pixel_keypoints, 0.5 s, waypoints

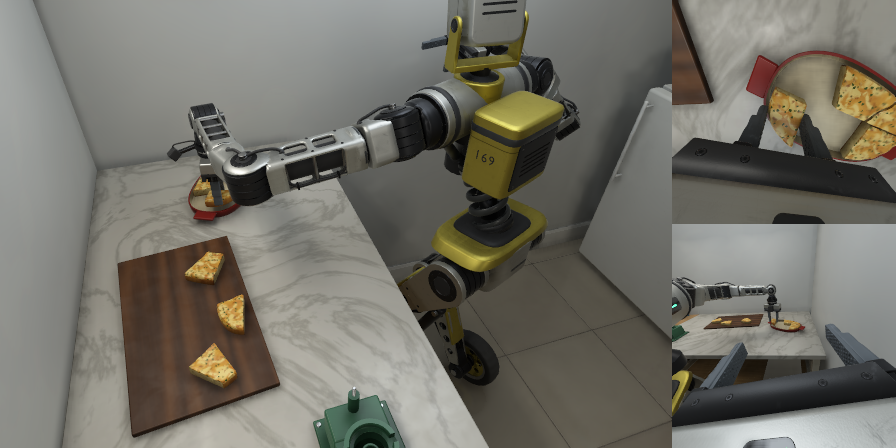R 276 -460 1301, -93 28 -24, -37 -71 59, 110. L -296 -75 1206, 1 79 61, -10 -61 79, 45. Base. Camera 760, 0 -77 -64

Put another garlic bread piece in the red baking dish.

R636236500 L376401510385451512383475506
